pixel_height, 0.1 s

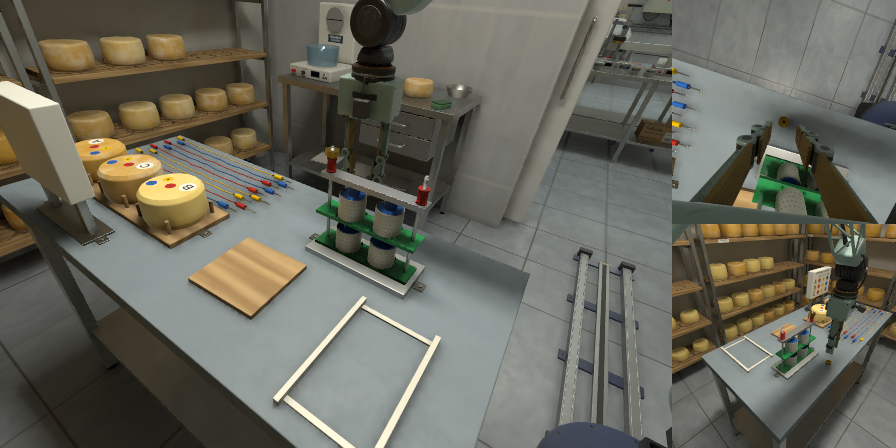R 85 379 745, 0 100 -1, 91 -1 -42, 48. Base. Camera 496, 3 56 83, 100 -6 0

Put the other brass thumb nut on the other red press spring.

R359196074501500500500 B500500500
